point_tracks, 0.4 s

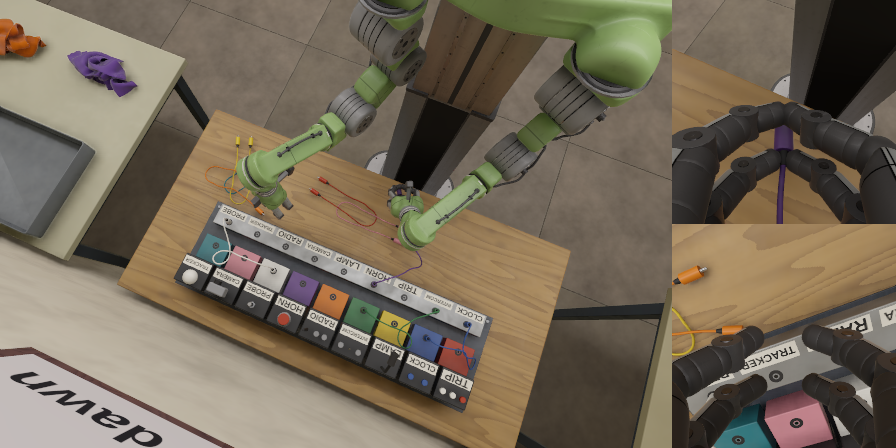R -176 -58 1122, 1 25 97, 73 66 -17, 23, tips 18 -20 147, 18 20 147, -18 20 146, -18 -20 147. L 202 -98 1207, -1 -48 88, 100 -1 1, 0, tips 18 4 145, 18 -5 145, -18 -9 147, -18 9 147. Base. Camera 1237, 0 -25 -97
0: (267.0, 189.3, 1.005)
1: (269.0, 198.3, 1.125)
2: (279.5, 208.0, 1.118)
3: (0.018, -0.020, 0.147)
4: (0.018, 0.020, 0.147)
5: (-0.018, 0.020, 0.146)
6: (-0.018, -0.020, 0.147)
10: (406.5, 208.8, 1.102)
11: (403.0, 191.6, 1.207)
12: (396.6, 191.7, 1.207)
13: (0.018, 0.004, 0.145)
14: (0.018, -0.005, 0.145)
15: (-0.018, -0.009, 0.147)
16: (-0.018, 0.009, 0.147)
base: (0.000, 0.000, 0.000)

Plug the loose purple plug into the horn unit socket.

0: (267.0, 189.5, 1.006)
1: (269.0, 198.4, 1.126)
2: (279.5, 208.2, 1.118)
10: (406.8, 207.8, 1.096)
11: (403.3, 191.3, 1.203)
12: (396.9, 191.4, 1.203)
13: (0.018, -0.020, 0.130)
14: (0.018, 0.030, 0.120)
15: (-0.018, 0.031, 0.120)
16: (-0.018, -0.031, 0.120)
